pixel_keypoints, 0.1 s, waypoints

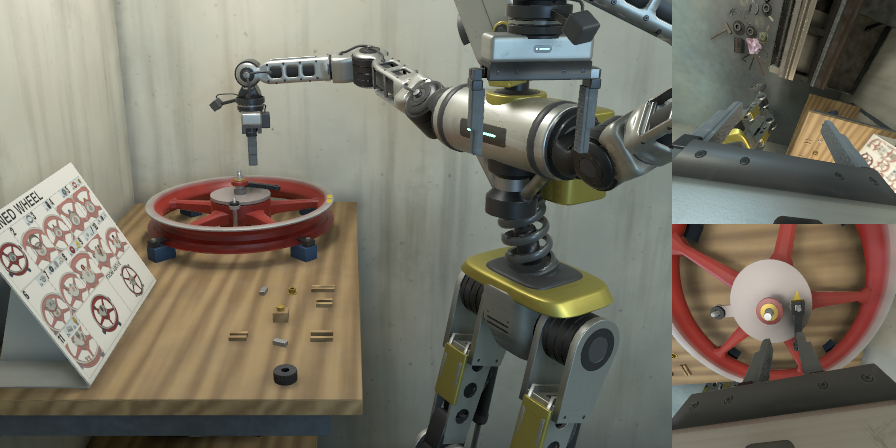R -205 -161 1805, 1 95 32, -13 -32 94, 33. L 220 -93 835, 1 95 33, -100 2 -2, 110. Base. Camera 616, -1 -95 -32

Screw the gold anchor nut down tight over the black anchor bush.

R422343461428421463420414461 L697215501634378501747375500 B499500500
